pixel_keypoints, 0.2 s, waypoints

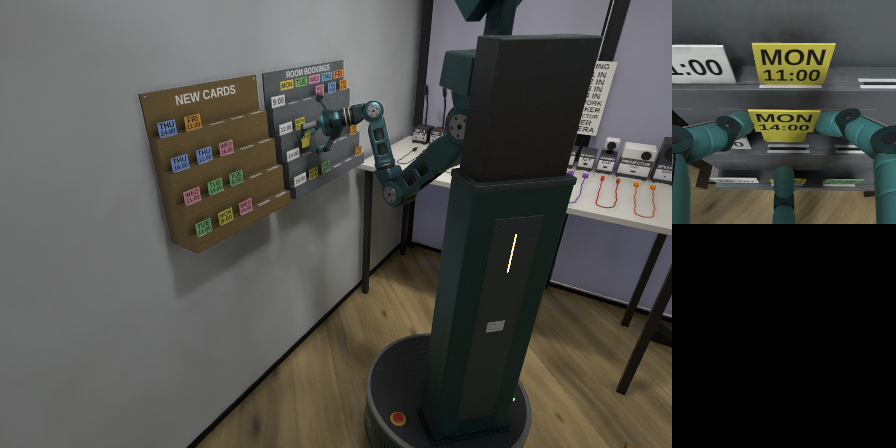R -92 -292 1390, -68 30 67, 72 10 69, 55, tips 0 -36 152, 32 18 152, -30 17 152. Base. Camera 1367, -1 -89 -46

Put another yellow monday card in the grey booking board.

R496349504466371508480377500t500502500i497498499m500500500 B500500500
